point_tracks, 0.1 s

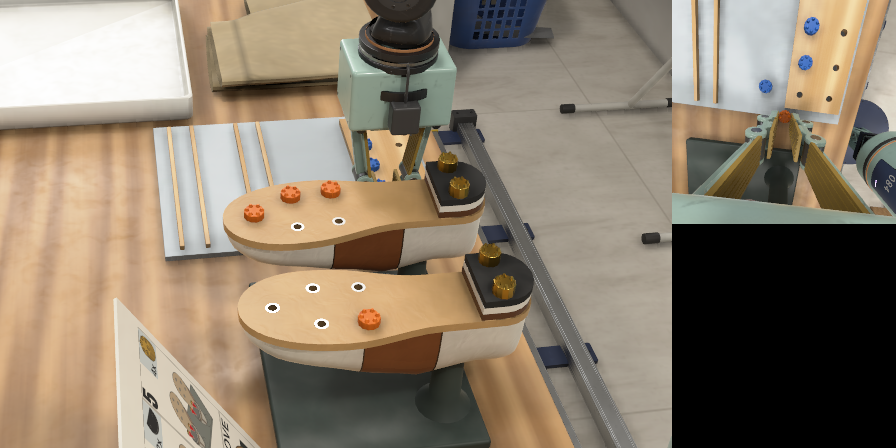R 58 -3 1363, -5 78 62, 98 -8 17, 20. Base. Camera 1737, 5 -78 -62
0: (388.5, 140.9, 1.289)
1: (365.4, 221.8, 1.359)
2: (396.6, 219.4, 1.366)
base: (0.000, 0.000, 0.000)

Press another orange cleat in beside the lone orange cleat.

0: (388.7, 140.9, 1.289)
1: (369.4, 221.4, 1.360)
2: (392.8, 219.7, 1.365)
